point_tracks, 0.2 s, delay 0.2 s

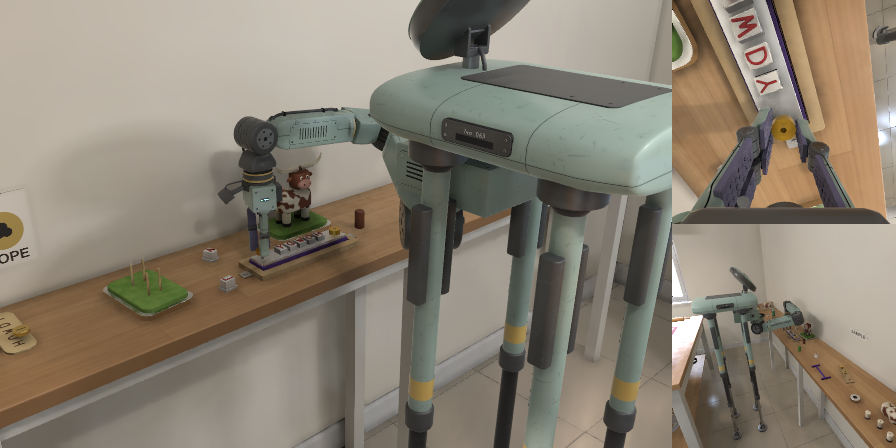R -160 45 1498, 1 92 40, 37 37 -85, 25. Base. Camera 1554, 0 -92 -40
0: (258.0, 192.2, 1.450)
1: (258.2, 239.9, 1.517)
2: (263.9, 248.1, 1.479)
base: (0.000, 0.000, 0.000)

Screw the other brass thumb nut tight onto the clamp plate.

0: (258.1, 194.6, 1.453)
1: (258.5, 242.6, 1.517)
2: (263.5, 249.8, 1.484)
